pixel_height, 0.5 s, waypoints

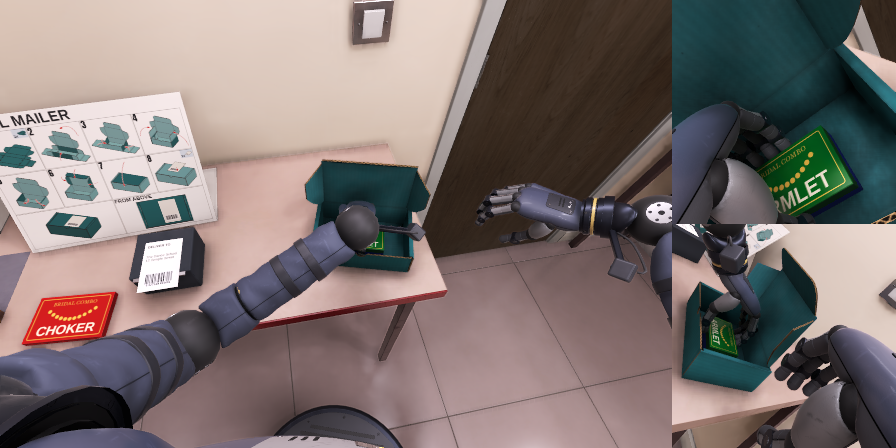R 301 508 353, -37 90 22, -78 -43 46, 43, tips 15 18 124, 21 76 126, 4 75 125, -13 76 121, -27 78 109. L 62 628 415, 1 100 4, -11 4 -99, 60, tips 15 -8 124, 21 -82 126, 4 -83 125, -12 -82 121, -28 -90 109. Base. Head 9 54. Camera 662, 0 81 58, 100 0 0

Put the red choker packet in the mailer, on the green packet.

R493227154500500500499t500501500i500501500m500501500l500500500 L362235032500500500511t500504500i500493500m500493500r500492500l500498499 B500500500
